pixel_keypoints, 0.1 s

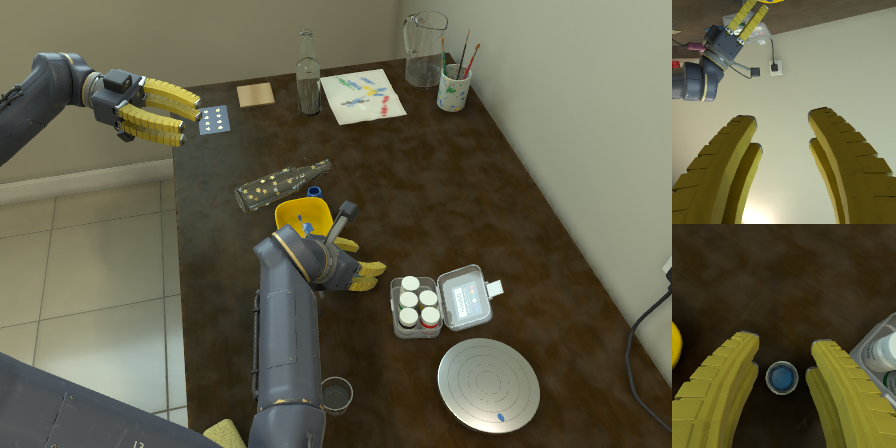R 49 73 1012, 50 8 86, 71 53 -47, 46. L -251 -176 947, 95 32 -4, 27 -73 63, 46. Camera 832, 0 -65 -76

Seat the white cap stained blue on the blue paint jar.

R492555501515546499537571503 L289314500361330499346363502
